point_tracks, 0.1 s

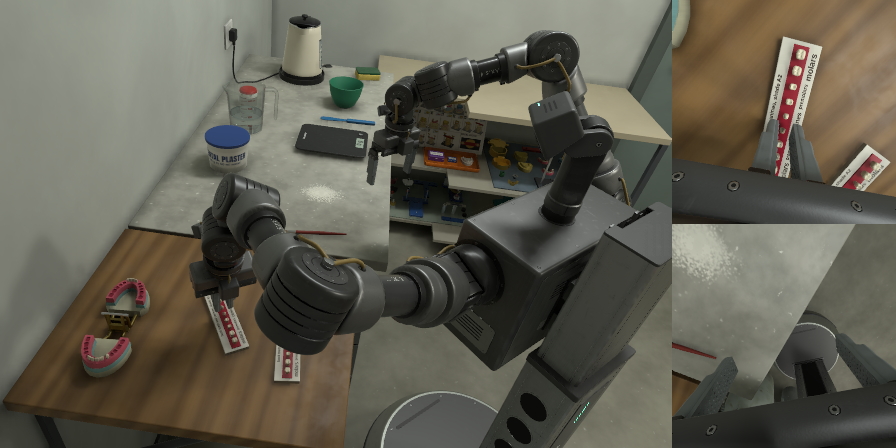R 134 -127 1248, -10 78 61, 81 -29 51, 110. L -218 153 961, -17 66 73, 90 -20 40, 14. Base. Camera 774, 10 -78 -61
0: (397.0, 129.5, 1.175)
1: (368.4, 178.8, 1.215)
2: (407.6, 166.3, 1.281)
10: (222.7, 264.5, 0.873)
11: (230.6, 299.6, 0.967)
12: (213.4, 304.2, 0.954)
base: (0.000, 0.000, 0.000)

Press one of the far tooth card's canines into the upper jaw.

10: (223.3, 268.9, 0.881)
11: (230.9, 303.8, 0.974)
12: (213.8, 308.3, 0.961)
